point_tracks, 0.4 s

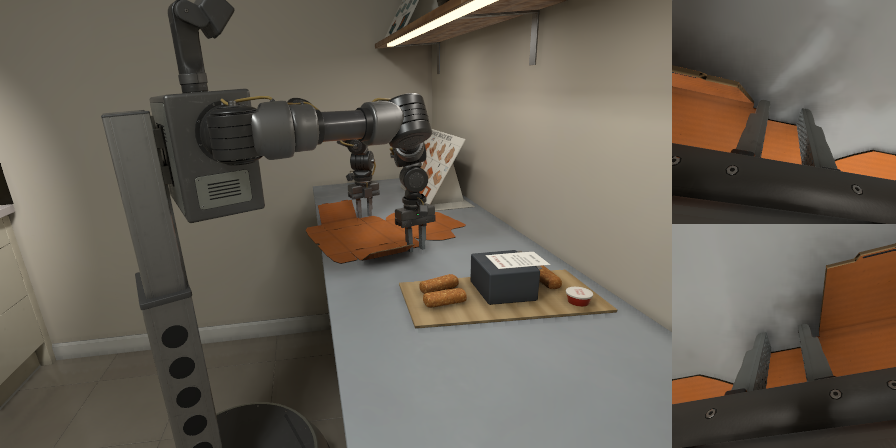R 241 67 1260, 9 95 29, -94 18 -30, 30. L 110 -38 1606, 7 93 35, 94 -18 30, 30. Base. Camera 490, -8 -95 -31
0: (413.7, 206.7, 1.225)
1: (422.4, 243.6, 1.267)
2: (407.7, 246.8, 1.253)
10: (362.3, 182.9, 1.564)
11: (369.6, 212.0, 1.613)
12: (357.7, 214.3, 1.598)
base: (0.000, 0.000, 0.000)

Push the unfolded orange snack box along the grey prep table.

0: (418.6, 213.6, 1.171)
1: (427.6, 252.0, 1.212)
2: (412.3, 255.4, 1.197)
10: (365.0, 186.9, 1.509)
11: (372.5, 217.0, 1.559)
12: (360.1, 219.4, 1.544)
